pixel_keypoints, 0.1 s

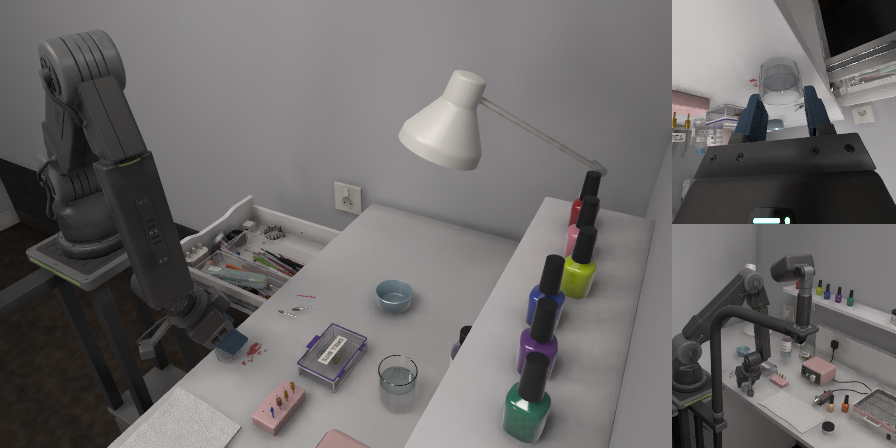R -188 193 876, 46 56 69, -57 -41 71, 46. Camera 670, -5 -84 -54

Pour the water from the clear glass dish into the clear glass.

R345612493399674496384645491
